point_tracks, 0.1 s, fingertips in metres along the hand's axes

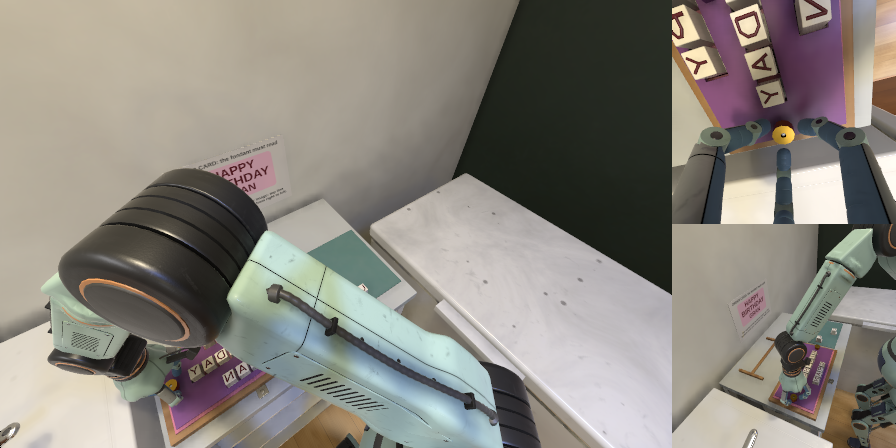R -356 344 593, 0 68 73, -17 72 -67, 37, tips 0 -26 146, 23 13 146, -23 13 146. Base. Camera 1544, 0 -68 -73
0: (139.0, 367.3, 0.505)
1: (175.3, 369.9, 0.612)
2: (160.1, 399.4, 0.574)
3 thumb: (0.000, -0.026, 0.146)
4 index: (0.023, 0.013, 0.146)
5 middle: (-0.023, 0.013, 0.146)
base: (0.000, 0.000, 0.000)

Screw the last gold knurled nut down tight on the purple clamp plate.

0: (139.2, 367.2, 0.505)
1: (168.6, 370.5, 0.611)
2: (167.3, 398.8, 0.575)
4 index: (0.024, 0.013, 0.146)
